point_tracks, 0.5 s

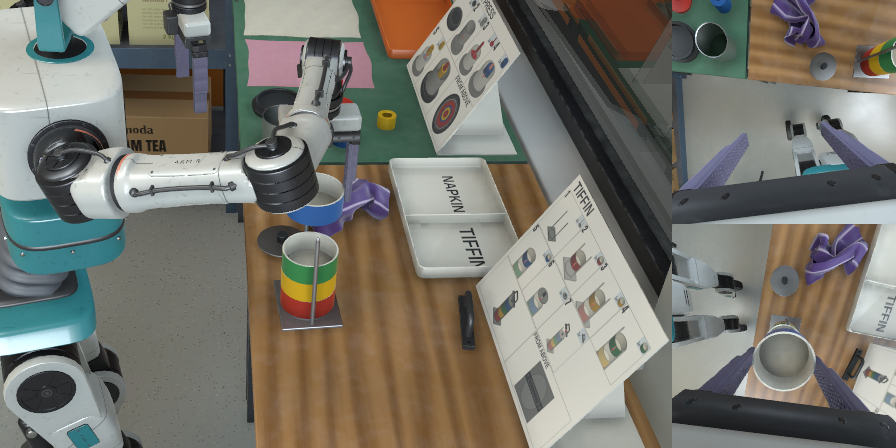R -36 -50 1660, -7 79 61, 98 -5 17, 99. L -276 -260 1861, -7 79 61, 35 59 -73, 128. Base. Camera 1222, 7 -79 -61
0: (317.7, 133.7, 1.587)
1: (279.2, 195.1, 1.650)
2: (348.1, 191.9, 1.670)
10: (188.7, 29.6, 1.788)
11: (199.9, 106.4, 1.807)
12: (181.1, 68.6, 1.915)
base: (0.000, 0.000, 0.000)

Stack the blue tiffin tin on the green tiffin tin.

0: (315.4, 165.0, 1.623)
1: (281.8, 223.7, 1.687)
2: (341.5, 220.6, 1.705)
